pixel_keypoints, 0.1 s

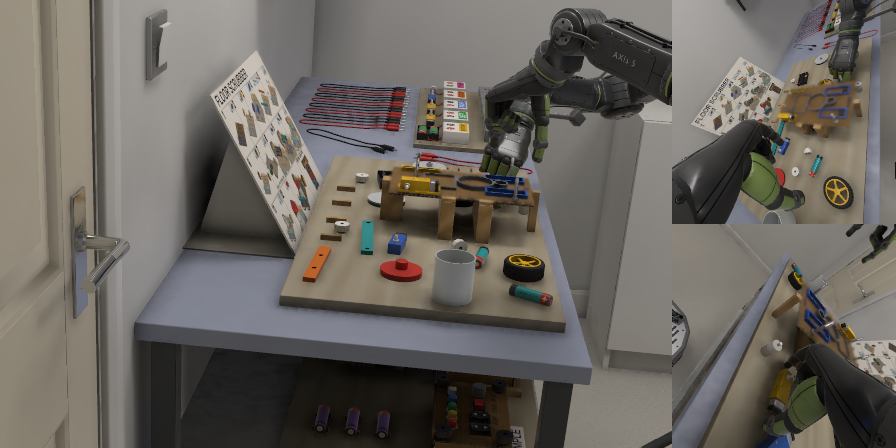R 320 -56 1998, -24 89 39, -29 31 -90, 55, tips 15 -1 124, 15 94 125, 6 44 74, -10 40 66, -21 40 59. L 278 -120 1604, -5 94 33, 63 29 -72, 50, tips 15 -3 124, 15 -91 125, 6 -44 74, -10 -41 66, -22 -39 60. Base. Camera 1453, 6 -94 -34

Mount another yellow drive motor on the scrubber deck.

R682370500666448497661461503t500512500i500487500m500500500r500499500l500500500 L686269500695392499659374501i500499500m500500500r500500499l500500500
